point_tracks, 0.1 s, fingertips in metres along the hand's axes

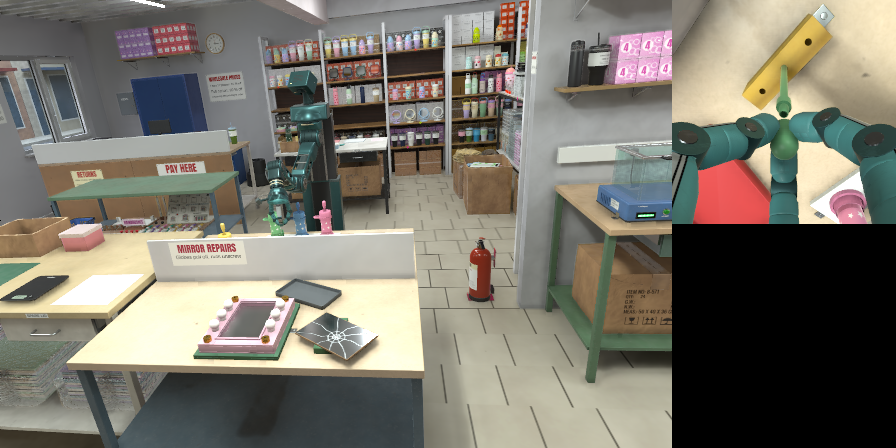R -241 -6 1858, 8 94 34, -7 -33 94, 10, tips 0 -12 151, 11 6 151, -12 7 151. Base. Camera 827, -9 -93 -35
0: (276.9, 195.5, 1.818)
1: (280.2, 222.7, 1.844)
2: (280.6, 220.5, 1.872)
3 thumb: (0.000, -0.012, 0.151)
4 index: (0.011, 0.006, 0.151)
5 middle: (-0.012, 0.007, 0.151)
base: (0.000, 0.000, 0.000)

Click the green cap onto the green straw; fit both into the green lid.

0: (276.9, 195.6, 1.818)
1: (280.1, 223.8, 1.832)
2: (280.8, 219.6, 1.885)
3 thumb: (-0.003, 0.017, 0.130)
4 index: (-0.029, -0.007, 0.119)
5 middle: (0.029, -0.018, 0.104)
